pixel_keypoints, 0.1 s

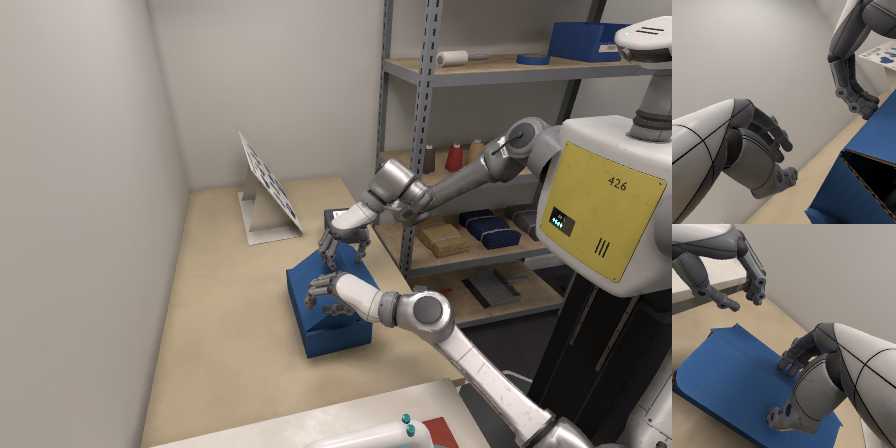R 23 92 904, -6 87 49, -94 12 -33, 50, tips 13 17 134, 25 84 136, 6 84 135, -11 85 131. L -28 166 776, -62 45 64, 67 73 13, 18, tips 16 -37 133, 25 -75 135, 6 -68 135, -11 -68 131. Base. Camera 700, 0 -86 -51

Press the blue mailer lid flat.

R512490500520552499496558501t500501500i500500500m500500500r500499500 L509578501487627502472605509t499503501i500502500m500500500r500501500 B500500500
